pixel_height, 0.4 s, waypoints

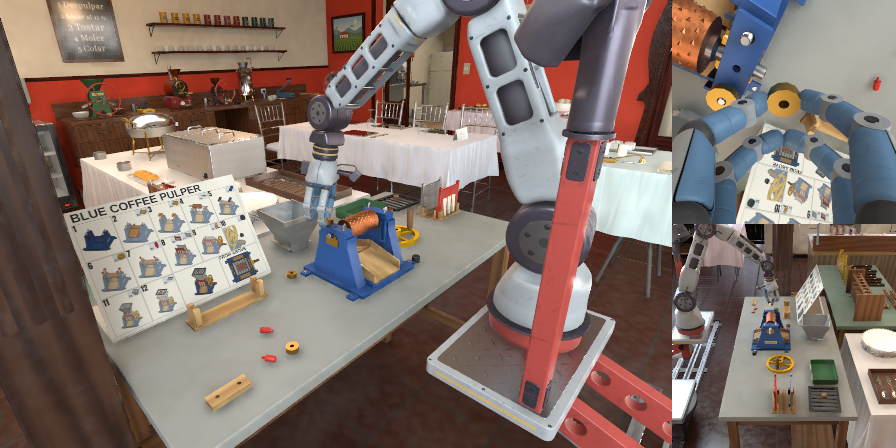R -57 352 901, -16 99 -1, -25 -4 -97, 21, tips 18 -18 147, 18 19 146, -18 6 143, -18 -8 142. Base. Camera 550, -1 38 92, 100 3 0

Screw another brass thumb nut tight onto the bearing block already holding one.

R335208217504439511485t500511496i500484494m500497498r500503499 B500500500
